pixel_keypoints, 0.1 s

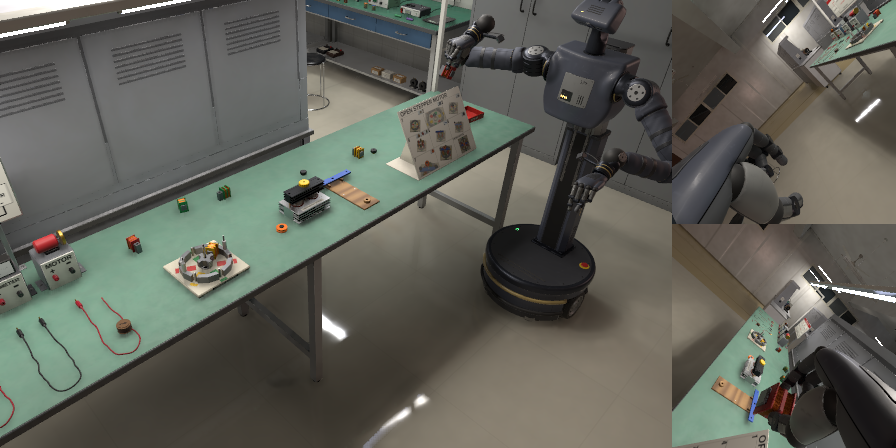R 447 -608 2119, -40 84 38, -66 2 -75, 14, tips 14 27 124, 15 66 125, 6 45 63, -10 43 56, -22 42 51. L 794 -53 1820, -30 93 22, 73 8 68, 23, tips 15 -20 124, 15 -73 125, 6 -43 74, -10 -40 66, -22 -39 59. Base. Camera 1997, 1 -81 -59

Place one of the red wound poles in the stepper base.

R627221500614266498611265502t506538483i507462481m500500500r500500500l500500500 L748424500738476502730474498t499501500m500500500r500500500l501500499 B498500507
